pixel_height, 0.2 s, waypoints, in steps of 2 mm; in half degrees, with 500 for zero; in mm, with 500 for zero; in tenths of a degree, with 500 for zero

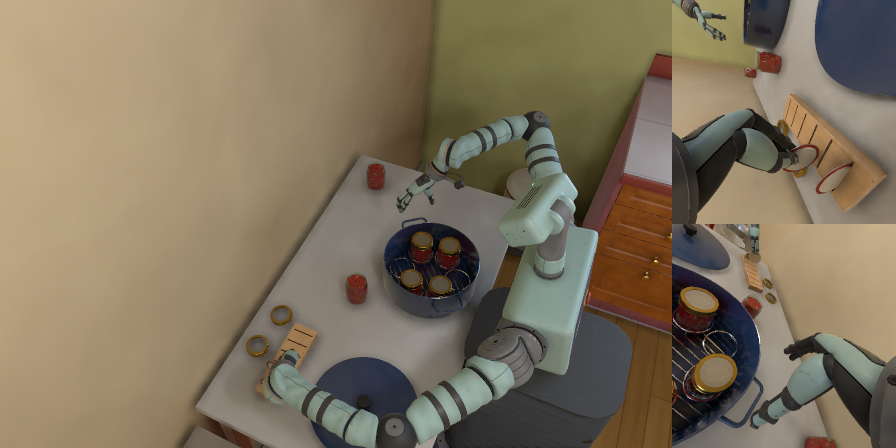R 190 1304 1181, 0 100 0, -97 0 -24, 81, tips 12 -10 103, 18 89 104, 3 90 106. L -207 1414 715, -48 85 23, -44 0 -90, 0, tips 13 -32 105, 18 -44 106, 4 -45 105. Base. Camera 2345, -3 76 65, 100 4 0

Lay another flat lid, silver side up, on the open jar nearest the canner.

R416204520t500500501i500499500m500500500 L282358476503499497500t500493498i500505498m500501500 B500500500
